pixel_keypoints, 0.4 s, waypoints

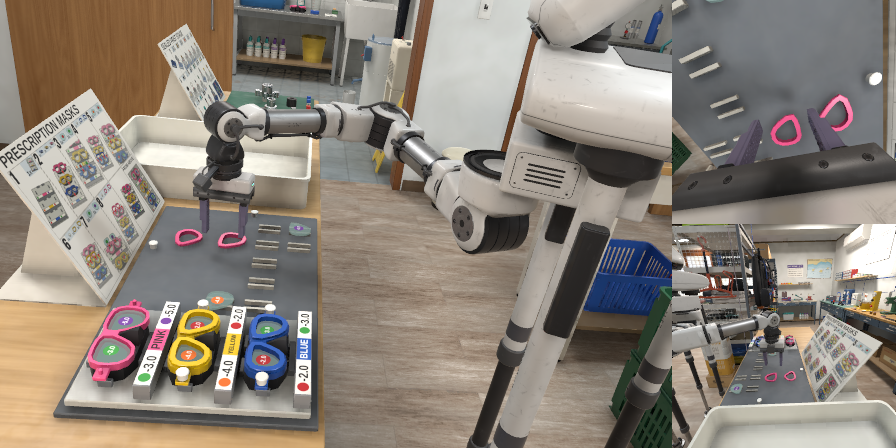R -229 9 1124, -11 88 45, -99 -14 3, 64. Base. Camera 619, 11 -88 -46

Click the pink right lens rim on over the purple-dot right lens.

R399427548417508546379500547 B500500500
